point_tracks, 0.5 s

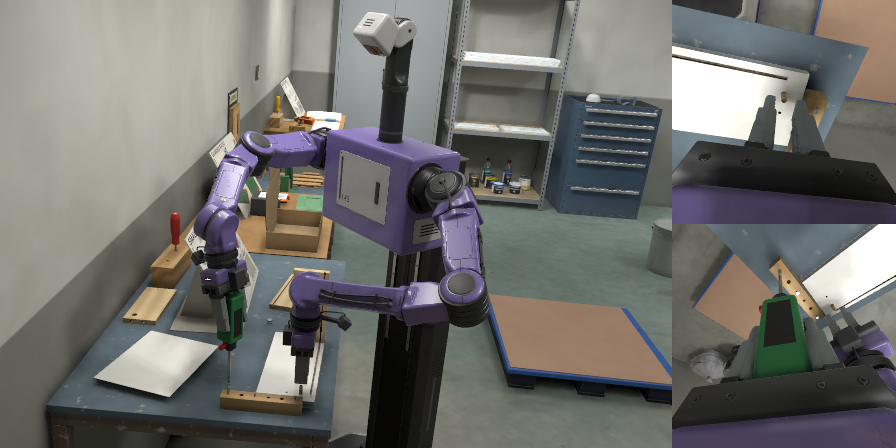R -220 205 1375, 12 97 20, 54 -24 81, 46. L -77 339 1464, -7 94 33, -5 33 -94, 22. Base. Camera 878, 7 -94 -33
0: (222.2, 265.3, 1.351)
1: (220.5, 325.4, 1.348)
2: (241.4, 314.2, 1.402)
10: (304.0, 326.0, 1.424)
11: (299.9, 378.6, 1.444)
12: (301.7, 368.4, 1.484)
base: (0.000, 0.000, 0.000)

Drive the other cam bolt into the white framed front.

0: (222.3, 250.2, 1.339)
1: (222.3, 309.8, 1.340)
2: (240.1, 300.7, 1.386)
10: (303.8, 326.1, 1.424)
11: (299.7, 378.6, 1.444)
12: (301.6, 368.4, 1.484)
